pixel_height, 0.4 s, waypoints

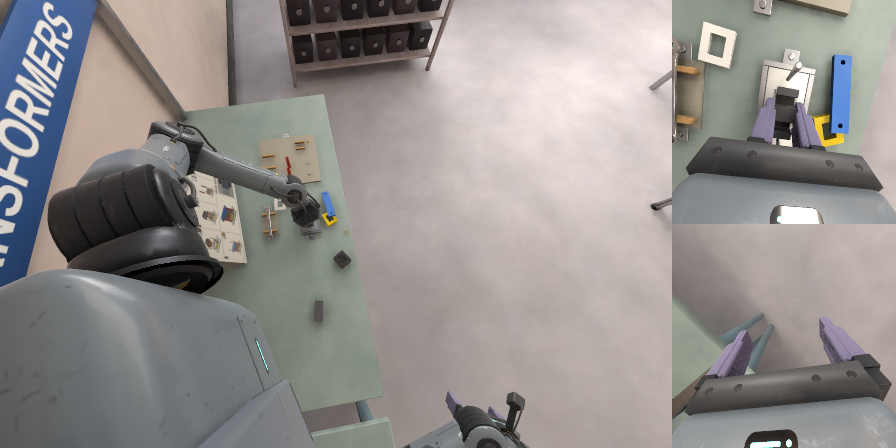R 341 781 -192, 9 97 21, 94 -1 -33, 94. L -103 886 386, -7 92 39, 99 0 16, 26. Base. Head 62 69. Camera 923, 0 93 36, 100 0 0

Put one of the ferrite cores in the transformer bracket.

R470406142 L307213037500500500511 B500500500 E499500
